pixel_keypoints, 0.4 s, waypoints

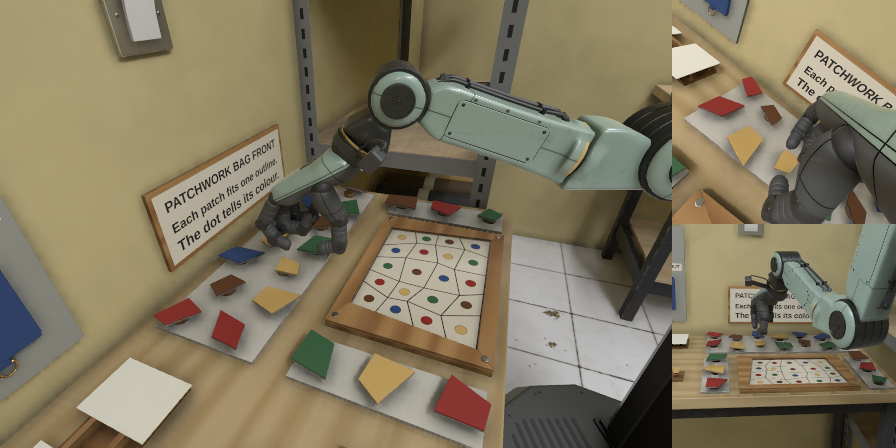R -48 43 552, 0 90 43, -97 -11 23, 24, tips 22 26 129, 22 86 130, 8 53 89, -13 48 80. Base. Camera 384, -4 -85 -53

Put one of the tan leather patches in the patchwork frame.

R448458616463562591440559580t500501500i500500500m500500499r500500500 B500500500
